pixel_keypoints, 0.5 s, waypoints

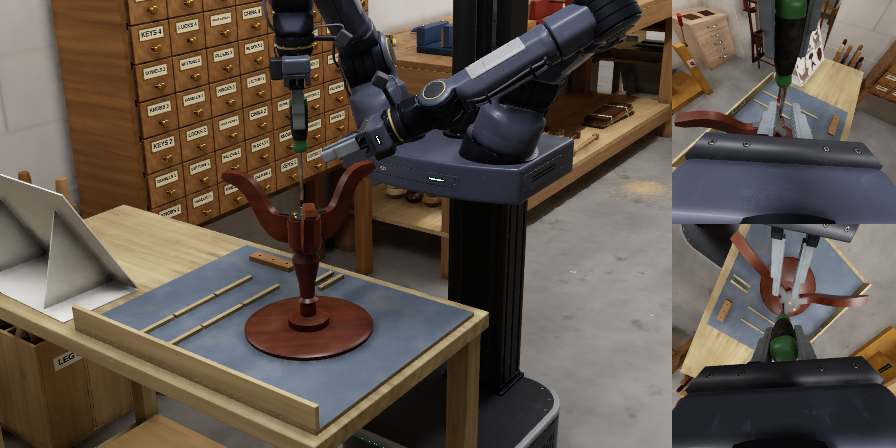R -67 -187 1621, 3 93 37, 7 37 -93, 29. L -11 -128 1640, -88 35 31, 17 -37 91, 20. Base. Camera 848, -3 -93 -37

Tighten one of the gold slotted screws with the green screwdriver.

R458245501464343492457347510 L542363504485398502482406506 B500500500
